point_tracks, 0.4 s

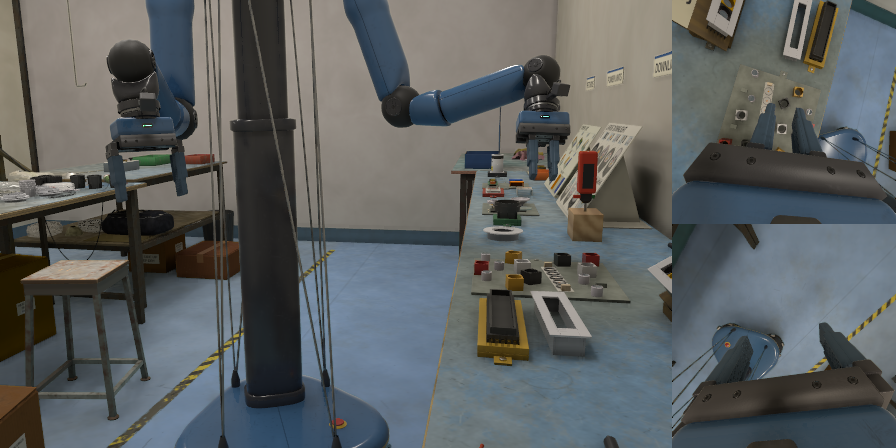R -313 -56 993, 16 99 0, -79 13 -60, 94. L 400 -100 1127, -10 94 -34, -99 -5 14, 26. Base. Camera 330, -2 -98 -19
0: (140.2, 120.8, 0.993)
1: (183.0, 187.4, 1.027)
2: (117.5, 193.5, 0.959)
10: (541.0, 116.8, 1.167)
11: (529.9, 170.6, 1.130)
12: (554.7, 171.7, 1.124)
base: (0.000, 0.000, 0.000)

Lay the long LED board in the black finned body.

0: (140.1, 120.8, 0.993)
1: (182.9, 187.4, 1.027)
2: (117.3, 193.5, 0.959)
10: (547.7, 116.6, 1.197)
11: (539.3, 167.9, 1.154)
12: (563.8, 167.9, 1.146)
